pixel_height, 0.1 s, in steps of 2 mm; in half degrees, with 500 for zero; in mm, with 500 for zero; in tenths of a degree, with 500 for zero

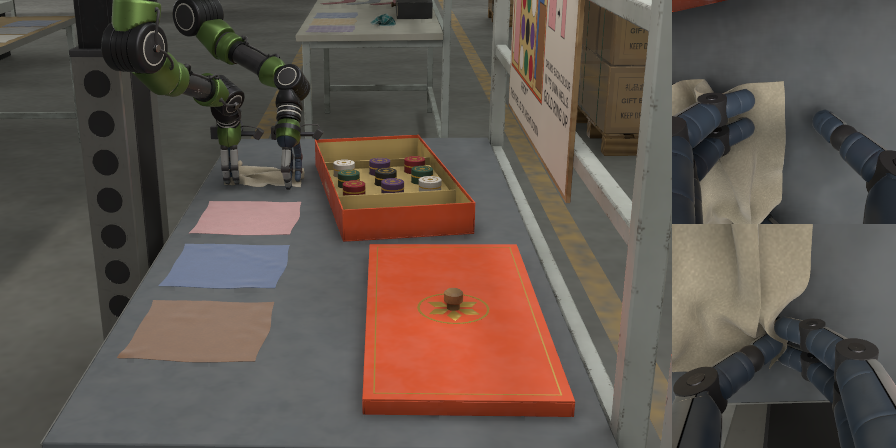R -272 661 2177, 0 100 0, 1 0 -100, 0, tips 0 -9 145, 12 2 147, -12 2 146. L -124 658 2148, 1 100 1, -15 1 -99, 42, tips 0 30 145, 12 -29 147, -12 -29 147. Base. Camera 1480, -1 34 94, 100 2 0

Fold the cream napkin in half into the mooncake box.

R231178408500500500500t500526485i500479489m500481490 L290178411500500500501t500500500i500500500m500500499 B500500500
